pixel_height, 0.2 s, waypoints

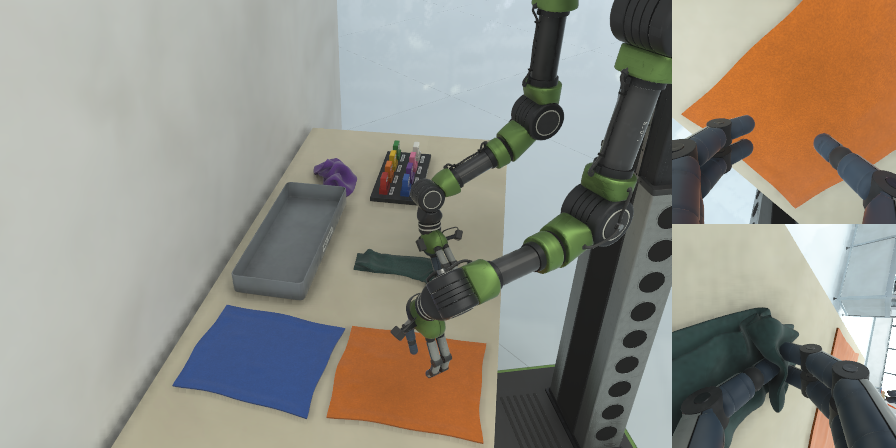R 256 1051 1290, 31 62 -72, 24 -78 -57, 0, tips 0 -12 145, 12 5 147, -12 4 147. L 144 963 936, 0 100 0, -51 0 86, 52, tips 0 35 145, 12 -34 147, -12 -34 147. Base. Camera 1080, -2 55 83, 100 4 0

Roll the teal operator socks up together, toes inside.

R448280029505500503500t500512495i500490496m500488495 L423358117500500500499t500501500i500499500m500501500 B500500500
